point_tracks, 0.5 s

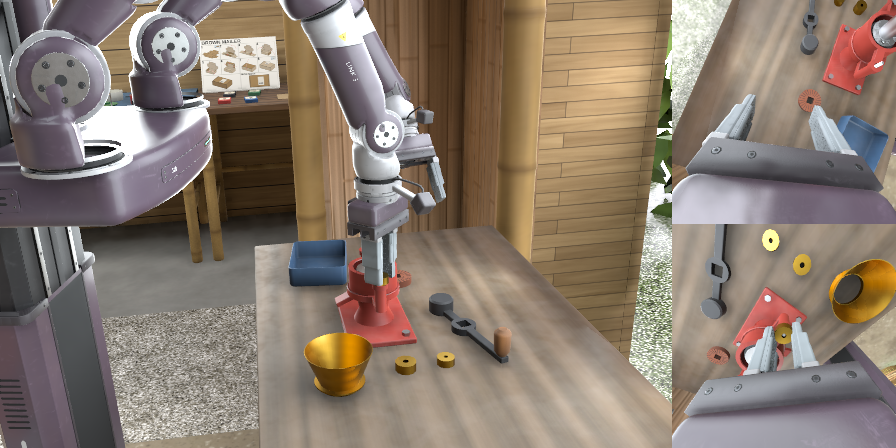R 68 75 1026, 5 94 35, -60 31 -74, 24. L 163 -51 1295, 23 95 -23, -95 16 -27, 76. Base. Camera 552, -5 -94 -35
0: (377.1, 197.5, 0.984)
1: (386.7, 266.3, 1.043)
2: (371.0, 276.6, 1.010)
10: (403.0, 140.2, 1.322)
11: (395.6, 200.7, 1.282)
12: (440.9, 193.2, 1.308)
base: (0.000, 0.000, 0.000)

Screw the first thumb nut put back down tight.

0: (377.4, 197.9, 0.985)
1: (389.5, 272.4, 1.023)
2: (368.5, 270.9, 1.031)
10: (403.1, 140.3, 1.323)
11: (395.6, 200.7, 1.282)
12: (440.9, 193.2, 1.309)
